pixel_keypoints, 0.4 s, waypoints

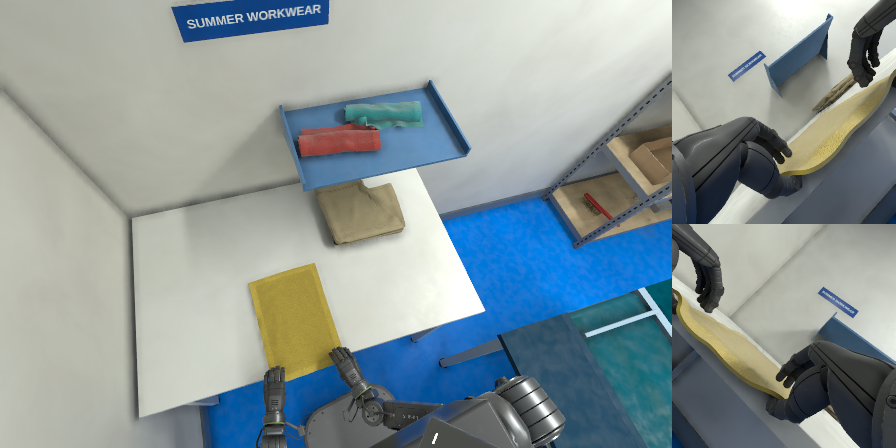R -5 433 1128, -43 -20 88, -36 -86 -37, 23, tips 13 20 104, 17 56 106, 3 55 105, -11 56 102, -23 55 92. L -172 473 1096, -7 -29 95, -1 96 29, 24, tips 13 -19 105, 18 -56 105, 3 -56 105, -10 -56 102, -23 -58 92. Base. Camera 1214, 6 -47 -88

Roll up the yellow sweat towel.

R515727498499700496496690501t500507500i500489500m500492500r500492500l500492500 L441766496445727494444716499t500490500i500508500m500508500r500508500l500508500 B500500500
